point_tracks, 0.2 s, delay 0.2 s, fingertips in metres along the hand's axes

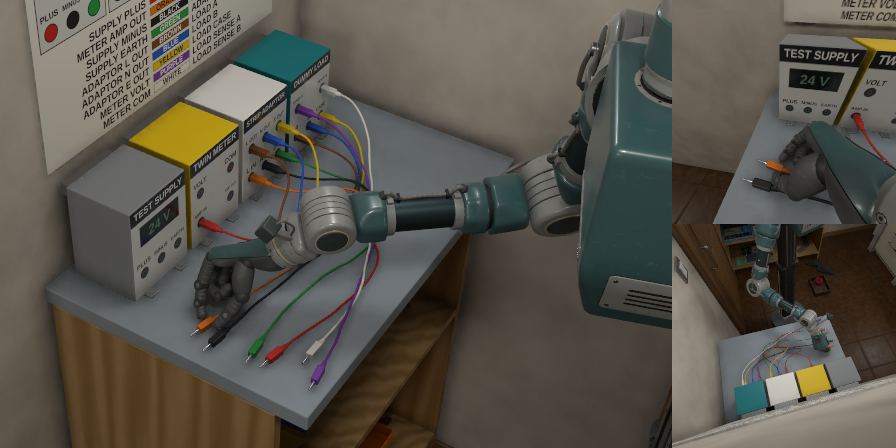R -174 127 1544, -38 91 18, -78 -42 47, 7, tips 15 31 124, 15 62 125, 6 44 75, -10 40 67, -21 39 60. Base. Camera 1104, 6 -77 -63
0: (241.8, 236.3, 1.523)
1: (217.2, 318.6, 1.538)
2: (203.3, 309.9, 1.550)
3 thumb: (0.015, 0.031, 0.124)
4 index: (0.015, 0.062, 0.125)
5 middle: (0.006, 0.044, 0.075)
6 ring: (-0.010, 0.040, 0.067)
7 little: (-0.021, 0.039, 0.060)
base: (0.000, 0.000, 0.000)

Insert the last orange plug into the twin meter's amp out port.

0: (241.0, 237.9, 1.523)
1: (216.4, 320.1, 1.538)
2: (202.4, 311.2, 1.551)
6 ring: (-0.010, 0.041, 0.066)
7 little: (-0.021, 0.039, 0.059)
